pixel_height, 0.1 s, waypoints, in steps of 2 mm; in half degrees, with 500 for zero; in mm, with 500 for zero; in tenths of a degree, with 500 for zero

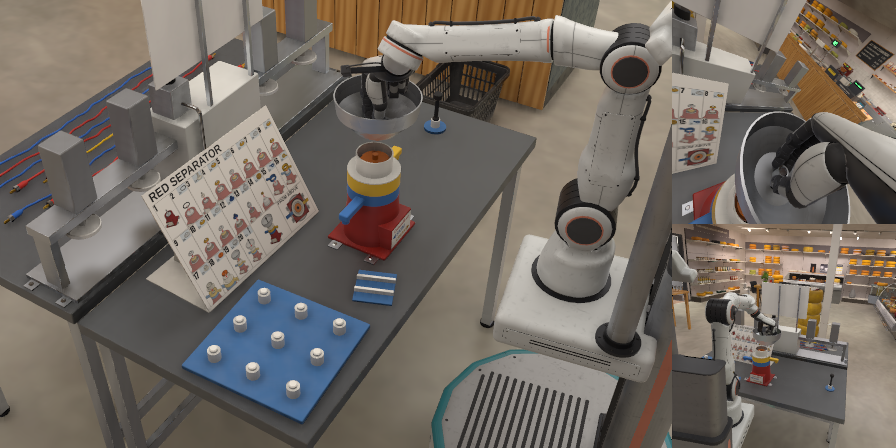R 89 1013 1557, 0 100 3, -16 -3 99, 11, tips 22 47 176, 34 77 178, 9 82 178, -15 61 80, -31 60 72. Base. Camera 2086, 0 65 76, 100 0 0

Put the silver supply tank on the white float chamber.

R375120538498500500489t500515495i499495498m499492496r500499501l501499500 B500499500
